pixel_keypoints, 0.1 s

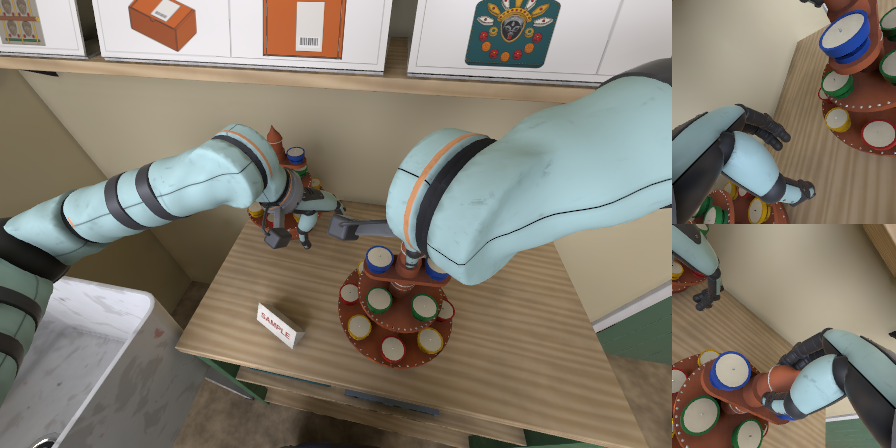R 103 37 346, 1 67 74, 37 -69 62, 20, tips 13 23 104, 18 56 105, 4 55 105. L -23 19 451, 1 67 74, -80 45 -40, 49, tips 13 -8 104, 18 -70 105, 4 -70 105. Base. Camera 1289, -1 -67 -74

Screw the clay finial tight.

R600432499573550513577529486t501503500i500498500m500499500 L482433500468530498502500502t500500500i500500500m500500500 B500500500
